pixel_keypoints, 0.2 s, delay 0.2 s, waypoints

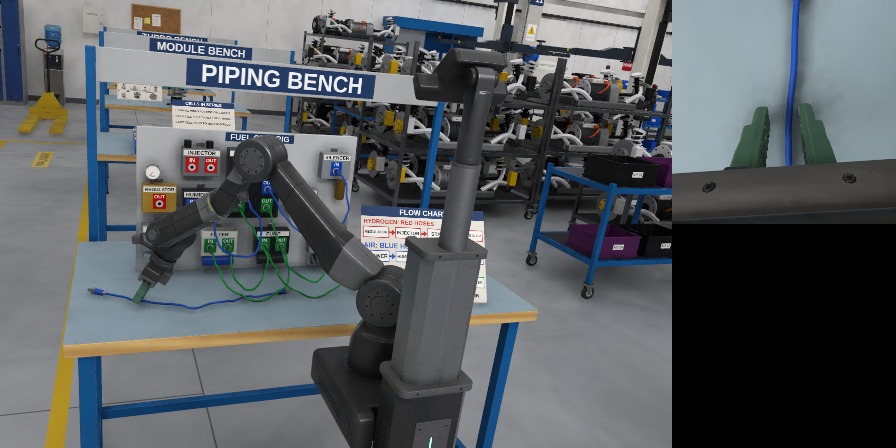R -549 202 1633, -56 78 27, 4 -30 95, 24. Base. Camera 753, 11 -95 -30

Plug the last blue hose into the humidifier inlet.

R324553499301607499307598499 B500500501
